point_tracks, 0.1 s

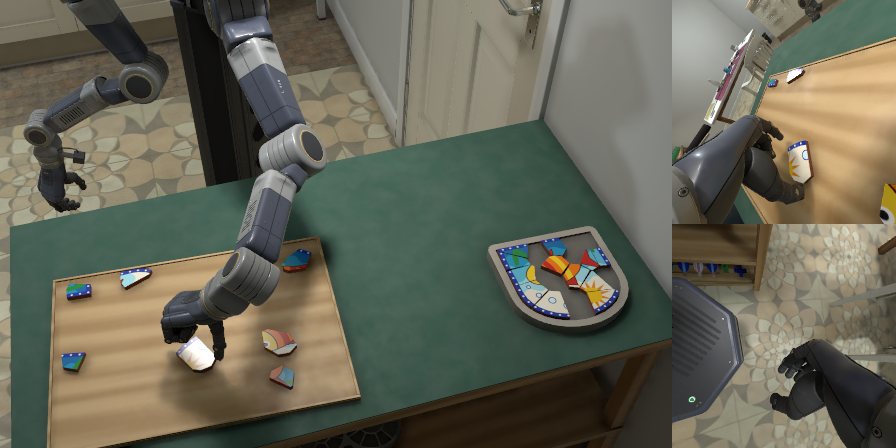R -654 -73 2037, 28 19 94, -39 92 -7, 32, tips 15 23 124, 21 70 125, 4 70 125, -12 70 122, -28 73 109. L -234 197 1333, -7 80 60, 89 32 -32, 53, tips 15 -1 125, 15 -93 125, 6 -44 74, -10 -40 66, -21 -39 59. Base. Camera 1984, -2 -68 -74
0: (47.9, 183.0, 1.924)
1: (81.4, 185.1, 2.038)
2: (73.0, 203.6, 2.035)
3: (0.015, 0.023, 0.124)
4: (0.021, 0.070, 0.125)
5: (0.004, 0.070, 0.125)
6: (-0.012, 0.070, 0.122)
7: (-0.028, 0.073, 0.109)
10: (191.4, 287.4, 1.261)
11: (212.4, 349.5, 1.322)
12: (175.7, 333.5, 1.345)
13: (0.015, -0.001, 0.125)
14: (0.015, -0.093, 0.125)
15: (0.006, -0.044, 0.074)
16: (-0.010, -0.040, 0.066)
17: (-0.021, -0.039, 0.059)
base: (0.000, 0.000, 0.000)

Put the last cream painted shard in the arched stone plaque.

0: (47.9, 183.0, 1.924)
1: (81.4, 185.1, 2.038)
2: (72.9, 203.6, 2.035)
7: (-0.028, 0.072, 0.109)
10: (192.6, 290.3, 1.265)
11: (213.4, 352.1, 1.326)
12: (176.9, 336.1, 1.349)
15: (0.006, -0.045, 0.073)
17: (-0.022, -0.039, 0.059)
